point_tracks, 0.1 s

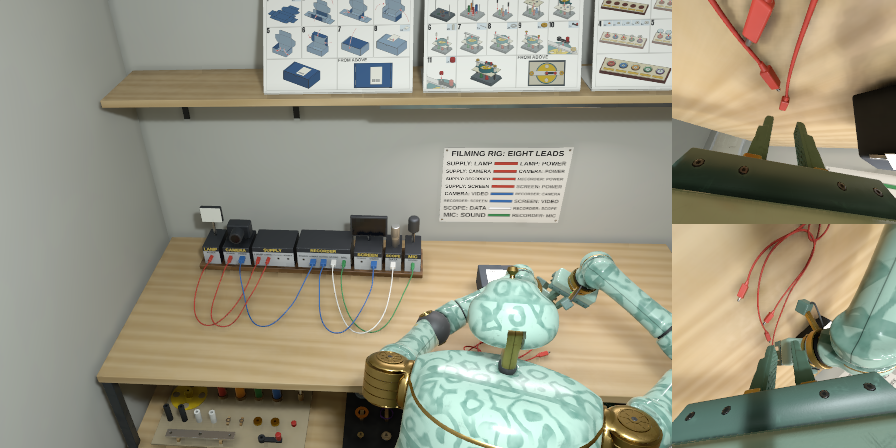R 600 213 1574, -20 48 85, -86 -50 8, 21. L 640 235 1743, 61 37 70, -54 -45 71, 30. Base. Camera 1262, -4 -82 -57
0: (577.6, 283.3, 1.472)
1: (559.7, 304.3, 1.573)
2: (546.4, 296.8, 1.576)
10: (530.8, 289.0, 1.658)
11: (538.7, 295.9, 1.760)
12: (551.9, 304.8, 1.725)
base: (0.000, 0.000, 0.000)

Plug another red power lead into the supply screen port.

10: (531.2, 292.8, 1.665)
11: (539.1, 299.4, 1.767)
12: (552.2, 308.4, 1.732)
